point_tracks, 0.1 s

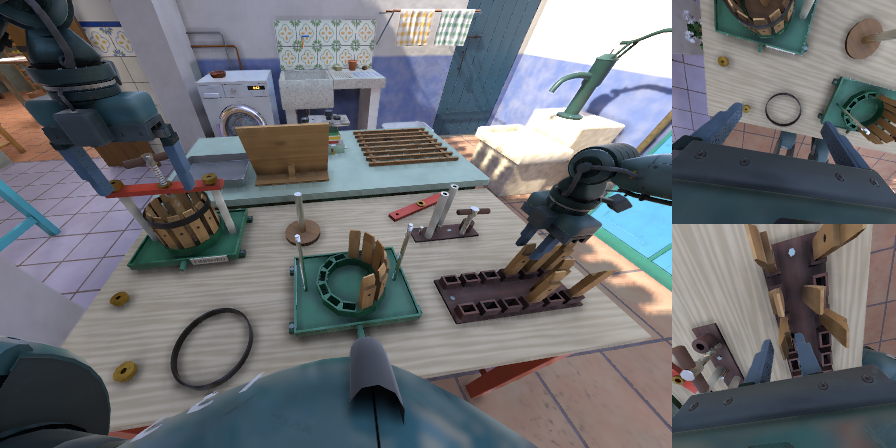R 442 54 511, 1 74 68, 14 67 -73, 31. L -293 -62 346, -1 74 67, 99 -9 11, 110. Base. Head 7 43. Camera 510, 0 -73 -68
0: (564.4, 205.3, 0.430)
1: (520.3, 238.8, 0.530)
2: (537.5, 255.5, 0.493)
10: (88.9, 95.4, 0.265)
11: (189.9, 180.1, 0.353)
12: (98.3, 185.6, 0.338)
base: (0.000, 0.000, 0.000)
head: (0.123, 0.749)

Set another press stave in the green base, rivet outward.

0: (563.4, 206.6, 0.432)
1: (519.5, 239.7, 0.532)
2: (536.7, 256.5, 0.494)
10: (88.6, 95.5, 0.265)
11: (189.7, 180.2, 0.353)
12: (98.0, 185.7, 0.338)
